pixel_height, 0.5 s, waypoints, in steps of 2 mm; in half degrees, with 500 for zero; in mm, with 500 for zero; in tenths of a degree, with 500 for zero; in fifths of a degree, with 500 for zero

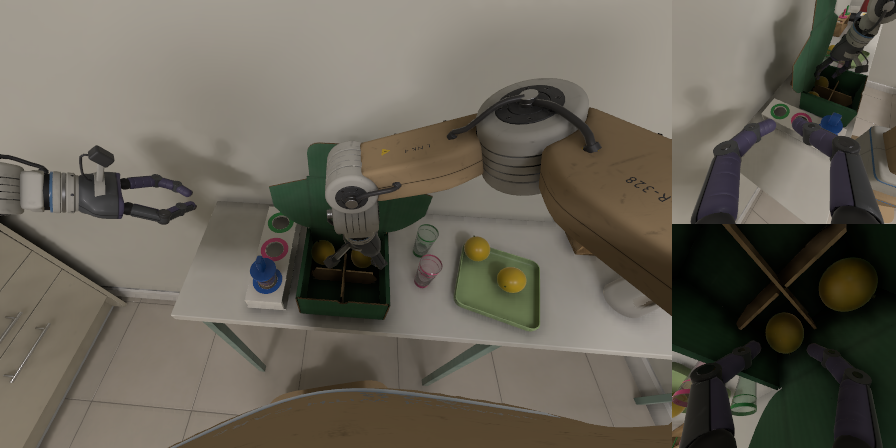R 64 575 344, 14 95 28, -65 -13 75, 54, tips 0 -36 146, 0 35 147. L -275 410 352, 74 54 39, 46 0 -89, 18, tips 0 18 146, 0 -17 147. Base. Head -8 54. Camera 1516, 0 81 59, 100 0 0

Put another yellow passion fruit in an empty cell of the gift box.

R398257498491517545502t500499500i500501500 L185198553500500500501t500501500i500499500 B500500500
